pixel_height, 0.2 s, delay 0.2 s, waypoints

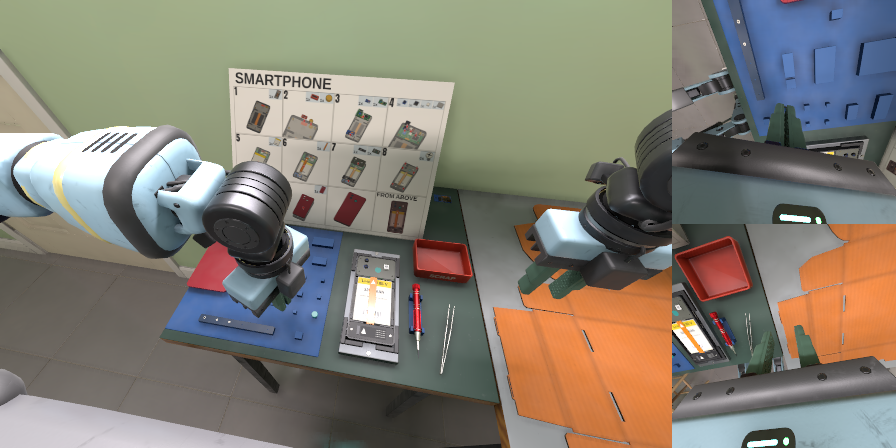R 283 325 173, 0 100 0, 99 0 -17, 30. L -87 395 186, -1 100 0, 52 1 85, 3. Base. Head 9 49. Camera 443, 0 75 66, 100 0 0

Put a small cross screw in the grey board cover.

R543285118500499500500 L337277048500500500502 B500500500
